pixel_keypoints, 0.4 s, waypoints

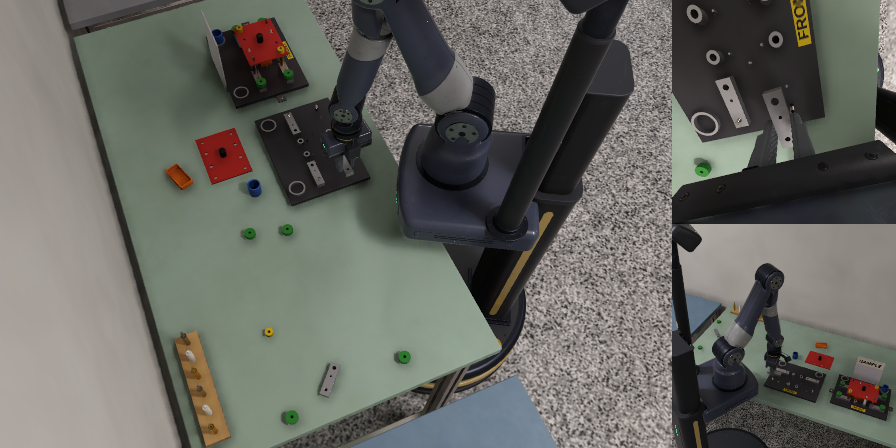R 22 -145 1519, -1 50 87, 90 -37 22, 19. Base. Camera 2134, -1 -50 -87

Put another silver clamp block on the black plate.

R510355514503403514515397512 B500500500
